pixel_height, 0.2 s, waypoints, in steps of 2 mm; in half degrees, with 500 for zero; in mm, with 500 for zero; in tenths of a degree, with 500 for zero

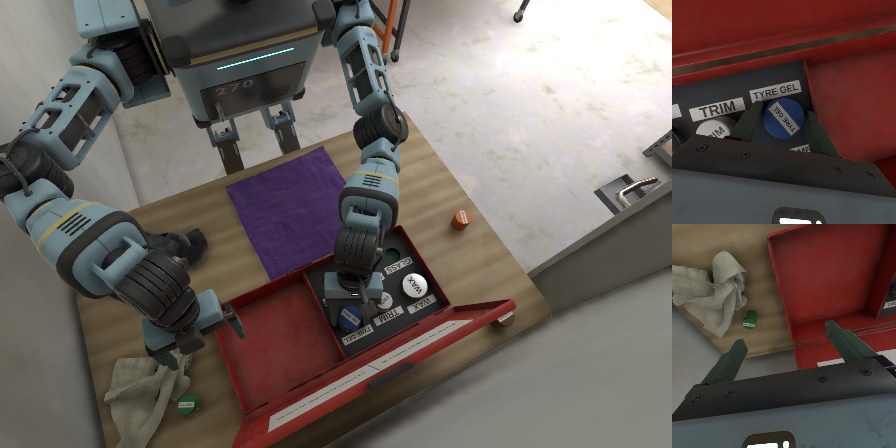R -195 692 101, 13 96 -24, 90 -1 45, 110. L 68 804 178, 1 91 -42, -100 0 -2, 58. Base. Camera 1690, 4 89 45, 100 -5 0

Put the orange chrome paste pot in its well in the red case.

R206346498502500500500 L349314449500500500500 B500500500
